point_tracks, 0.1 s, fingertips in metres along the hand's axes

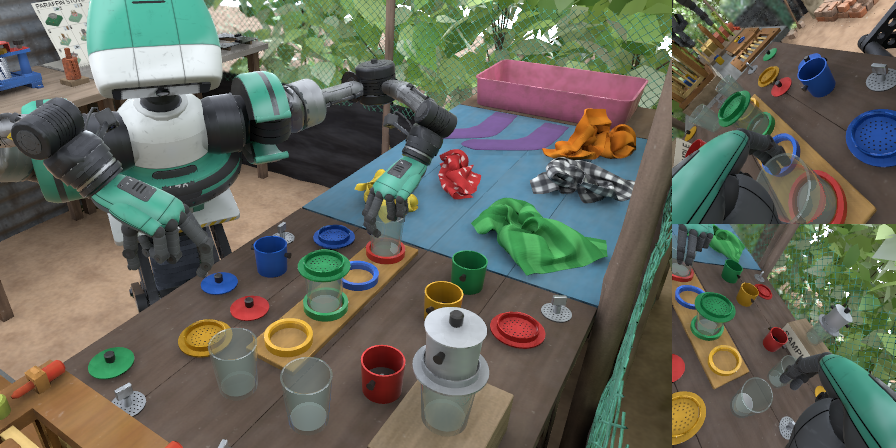R -226 52 759, 1 86 51, 100 4 -9, 81, tips 15 -1 125, 24 95 126, 6 96 126, -10 40 66, -21 39 59. L 101 -1 1116, 1 86 50, 76 -33 56, 60, tips 15 -8 125, 23 -83 125, 6 -82 125, -10 -43 56, -22 -42 51. Base. Camera 649, -1 -86 -51
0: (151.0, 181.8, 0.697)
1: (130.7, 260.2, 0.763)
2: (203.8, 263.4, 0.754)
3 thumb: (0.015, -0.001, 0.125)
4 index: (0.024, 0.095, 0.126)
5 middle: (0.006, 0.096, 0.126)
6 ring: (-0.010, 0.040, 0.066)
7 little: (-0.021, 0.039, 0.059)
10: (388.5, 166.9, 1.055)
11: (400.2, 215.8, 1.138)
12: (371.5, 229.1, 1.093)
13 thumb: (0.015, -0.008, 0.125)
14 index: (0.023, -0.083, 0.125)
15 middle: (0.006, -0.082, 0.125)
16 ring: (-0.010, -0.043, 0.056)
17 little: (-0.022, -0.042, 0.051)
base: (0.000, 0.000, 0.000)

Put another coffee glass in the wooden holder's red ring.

0: (150.7, 181.8, 0.697)
1: (130.4, 260.3, 0.763)
2: (203.6, 263.4, 0.754)
3 thumb: (0.015, -0.002, 0.125)
4 index: (0.024, 0.095, 0.125)
6 ring: (-0.010, 0.040, 0.065)
10: (388.0, 169.4, 1.059)
11: (397.3, 219.1, 1.137)
12: (373.8, 230.2, 1.100)
13 thumb: (0.015, -0.011, 0.125)
14 index: (0.023, -0.081, 0.125)
15 middle: (0.006, -0.080, 0.125)
16 ring: (-0.010, -0.044, 0.055)
17 little: (-0.021, -0.041, 0.052)
